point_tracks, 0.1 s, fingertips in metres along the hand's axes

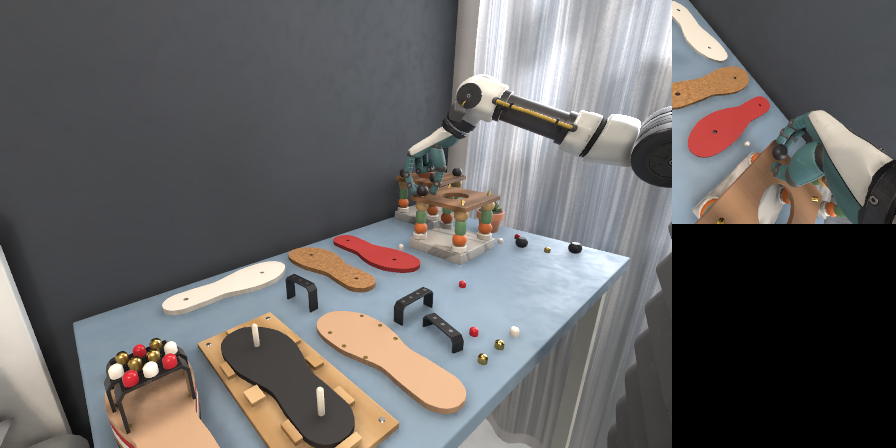R 201 -83 810, 5 94 33, -84 -14 52, 27, tips 15 26 124, 24 68 125, 6 68 125, -10 40 62, -21 39 58. Base. Camera 346, -4 -94 -33
0: (424.9, 133.1, 0.770)
1: (433.2, 187.8, 0.798)
2: (413.0, 186.0, 0.823)
3 thumb: (0.015, 0.026, 0.124)
4 index: (0.024, 0.068, 0.125)
5 middle: (0.006, 0.068, 0.125)
6 ring: (-0.010, 0.040, 0.062)
7 little: (-0.021, 0.039, 0.058)
base: (0.000, 0.000, 0.000)

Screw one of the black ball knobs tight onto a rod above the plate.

0: (424.8, 132.9, 0.770)
1: (433.1, 186.6, 0.808)
2: (412.1, 187.0, 0.812)
6 ring: (-0.010, 0.040, 0.064)
7 little: (-0.021, 0.039, 0.059)
